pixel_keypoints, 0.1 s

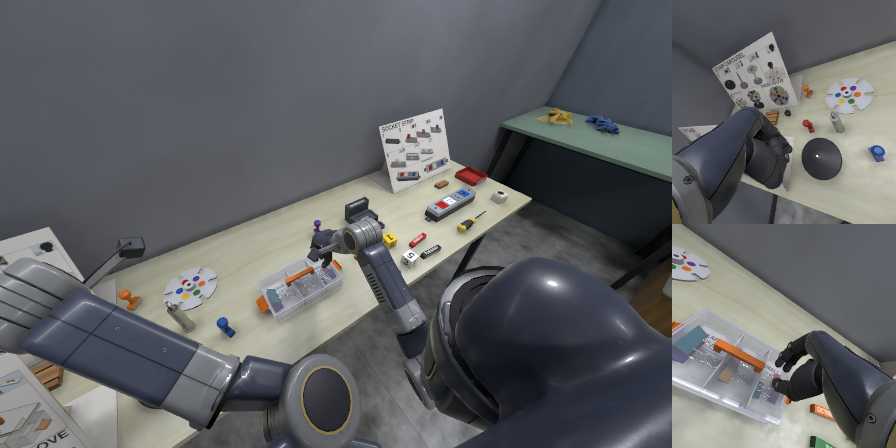R -43 108 725, -13 72 68, -54 -63 56, 16, tips 15 31 125, 24 62 126, 6 62 126, -10 41 63, -22 40 57. L -381 188 416, 4 72 69, 92 24 -31, 0, tips 21 -44 80, 17 -47 124, 6 -44 74, -10 -40 66, -22 -39 60. Base. Camera 667, 0 -73 -68

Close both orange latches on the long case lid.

R509508543502552540498543532t500500500i500500500m500500500r500500502l500500501 L269601623319653601310646602t501499501i500499501m500501501r500500500l500500500 B500500500
